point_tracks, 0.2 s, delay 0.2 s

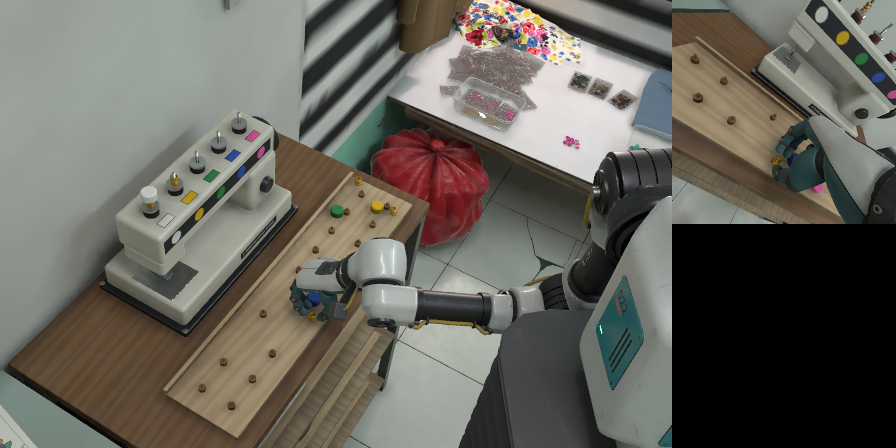R -40 155 1420, -8 66 75, -86 -42 29, 18, tips 15 31 124, 23 64 125, 6 64 125, -10 40 66, -22 39 60. Base. Camera 1207, 7 -66 -75
0: (316.5, 268.6, 1.330)
1: (321.7, 315.1, 1.414)
2: (303.6, 305.4, 1.425)
3: (0.015, 0.031, 0.124)
4: (0.023, 0.064, 0.125)
5: (0.006, 0.064, 0.125)
6: (-0.010, 0.040, 0.066)
7: (-0.022, 0.039, 0.060)
base: (0.000, 0.000, 0.000)

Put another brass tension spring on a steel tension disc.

0: (316.1, 271.6, 1.337)
1: (319.2, 316.5, 1.423)
2: (305.4, 309.1, 1.431)
3: (0.015, 0.035, 0.124)
4: (0.023, 0.059, 0.125)
5: (0.006, 0.059, 0.125)
7: (-0.021, 0.039, 0.060)
